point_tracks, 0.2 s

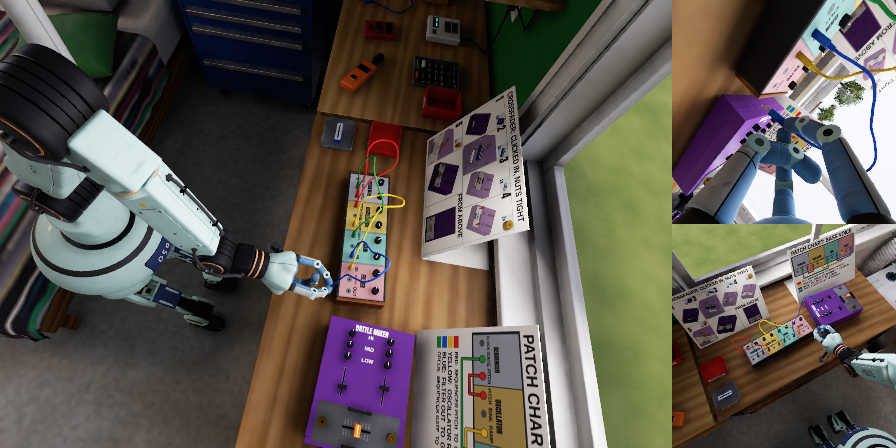R -25 140 767, 85 35 41, 53 -43 -73, 13, tips 0 27 99, 7 4 146, -7 4 146. Base. Camera 1759, 6 -42 -90
0: (275.7, 269.5, 0.719)
1: (320.5, 286.8, 0.780)
2: (327.8, 282.5, 0.755)
3: (0.000, 0.027, 0.099)
4: (0.007, 0.004, 0.146)
5: (-0.007, 0.004, 0.146)
base: (0.000, 0.000, 0.000)

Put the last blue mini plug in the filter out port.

0: (286.1, 269.6, 0.739)
1: (334.1, 282.3, 0.785)
2: (337.6, 280.5, 0.769)
3: (0.000, 0.027, 0.100)
4: (-0.003, 0.003, 0.141)
5: (0.003, 0.003, 0.141)
